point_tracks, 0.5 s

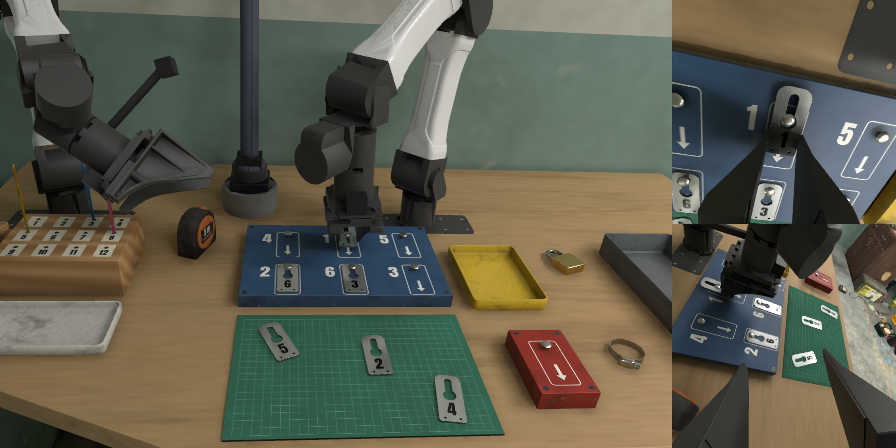R -173 -64 727, 81 56 17, 27 -10 -96, 75. L 19 17 891, -2 87 49, 100 -2 8, 29. Camera 478, 5 -88 -48
0: (122.0, 119.3, 0.707)
1: (201.1, 180.2, 0.773)
2: (204.0, 166.5, 0.681)
10: (349.6, 164.3, 0.832)
11: (362.0, 233.4, 0.893)
12: (331.6, 234.1, 0.889)

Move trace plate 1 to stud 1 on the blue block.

10: (351.9, 166.7, 0.832)
11: (360.8, 235.7, 0.893)
12: (333.5, 235.8, 0.889)
